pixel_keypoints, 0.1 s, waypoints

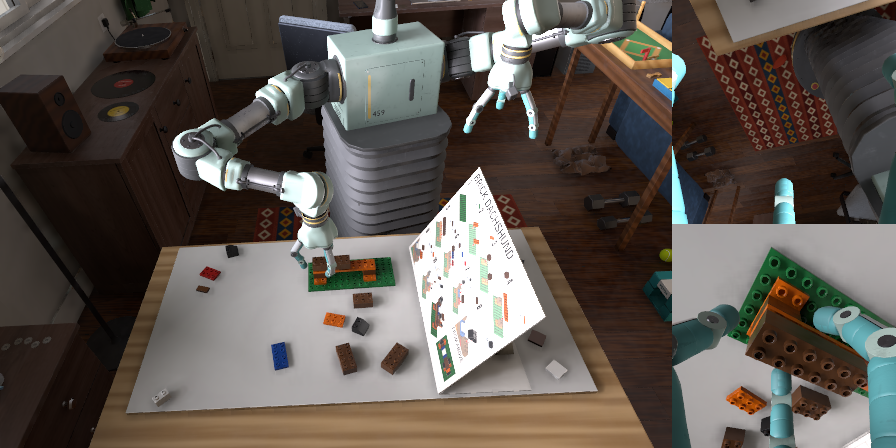R -36 98 1124, 7 73 68, 100 -9 -1, 60, tips 0 -45 147, 31 15 150, -32 15 149. L 387 -242 1038, 5 73 68, -96 22 -16, 142, tips 0 82 147, 71 -41 147, -71 -41 147. Base. Camera 906, -5 -73 -68

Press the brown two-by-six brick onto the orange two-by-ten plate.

R480505500468558500502554500t500500500i504505498m496505498 L673272500 B500500500
